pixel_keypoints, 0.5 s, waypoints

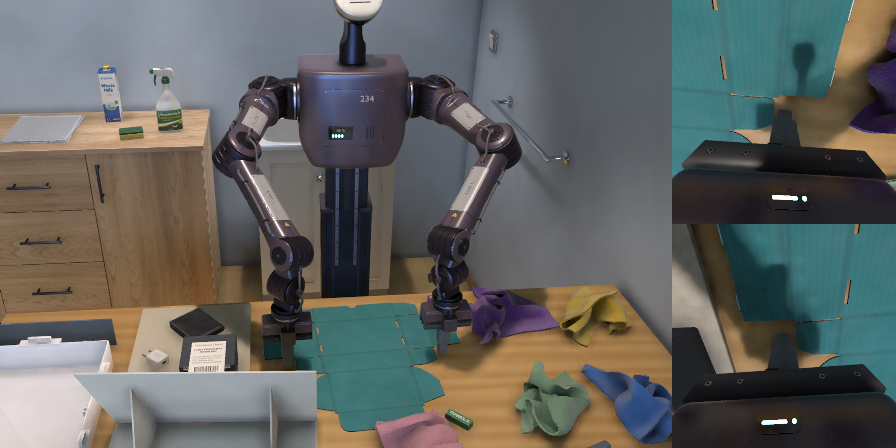R -112 317 1615, -1 88 48, 99 -6 13, 0. L 254 294 1660, -1 88 48, 99 -6 13, 0. Base. Camera 1067, 1 -88 -48

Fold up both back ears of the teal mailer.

R450646505446709504458707505 L608626504608687504600688504 B500500500
